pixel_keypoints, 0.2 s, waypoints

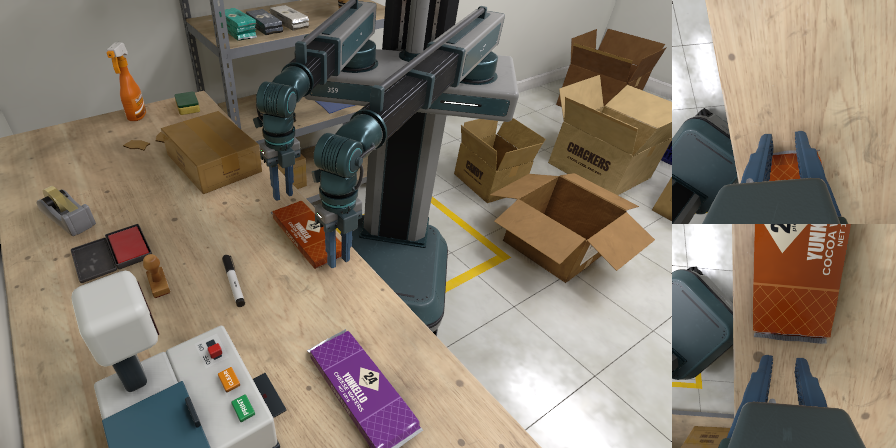R -126 -74 1087, -3 74 67, -85 34 -40, 22. L 5 69 923, 0 77 63, -84 34 -41, 22. Camera 692, 1 -76 -65

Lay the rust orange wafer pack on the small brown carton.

R444401515 L502493517
